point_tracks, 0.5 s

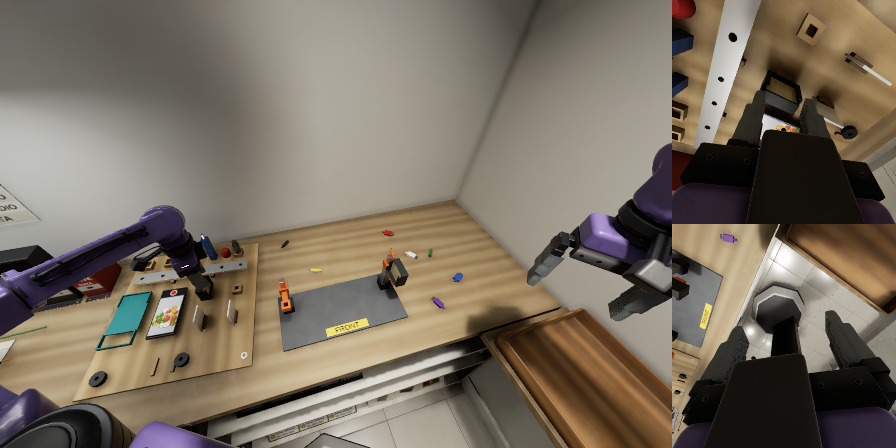R 363 102 368, 0 72 69, 84 38 -40, 94. L -383 151 681, 0 73 68, 48 60 -64, 44. Base. Camera 684, 0 -73 -69
0: (643.0, 235.6, 0.285)
1: (530.4, 272.7, 0.390)
2: (622.9, 309.4, 0.345)
10: (180.3, 248.5, 0.599)
11: (200.5, 285.1, 0.661)
12: (197.7, 268.3, 0.701)
base: (0.000, 0.000, 0.000)

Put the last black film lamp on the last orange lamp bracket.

0: (643.0, 235.6, 0.285)
1: (530.5, 272.7, 0.391)
2: (623.0, 309.4, 0.345)
10: (176.5, 249.6, 0.601)
11: (206.9, 276.6, 0.685)
12: (183.7, 277.9, 0.681)
